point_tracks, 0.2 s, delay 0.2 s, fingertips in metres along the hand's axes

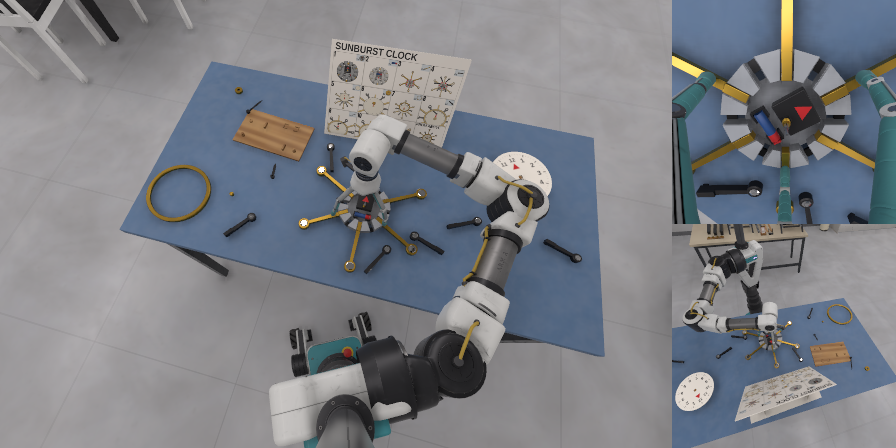R 87 -60 997, 3 37 93, 96 -26 7, 175, tips 0 -99 198, 89 51 197, -77 46 201. Base. Camera 1753, 0 -36 -93
0: (363.9, 186.7, 0.886)
1: (332.8, 212.4, 0.990)
2: (390.4, 197.0, 1.004)
3 thumb: (0.000, -0.099, 0.198)
4 index: (0.089, 0.051, 0.197)
5 middle: (-0.077, 0.046, 0.201)
base: (0.000, 0.000, 0.000)

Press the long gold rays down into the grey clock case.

0: (366.1, 191.9, 0.908)
1: (334.5, 215.6, 1.011)
2: (390.8, 201.2, 1.029)
3 thumb: (0.000, -0.095, 0.200)
4 index: (0.082, 0.047, 0.200)
5 middle: (-0.085, 0.049, 0.199)
base: (0.000, -0.001, -0.001)
